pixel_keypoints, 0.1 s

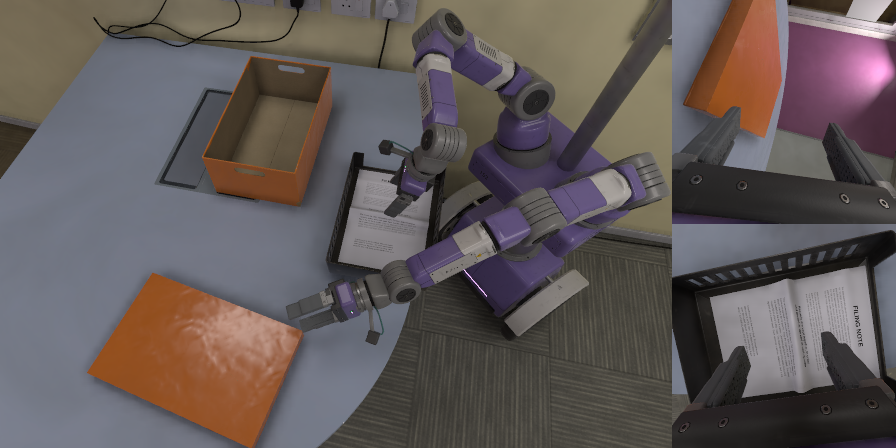R 140 -66 1069, -32 42 85, 21 -84 50, 82. L -75 197 934, -94 34 3, -19 -45 -87, 94. Camera 1769, -2 -51 -86

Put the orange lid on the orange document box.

R580422507554487507560435506 L517612507
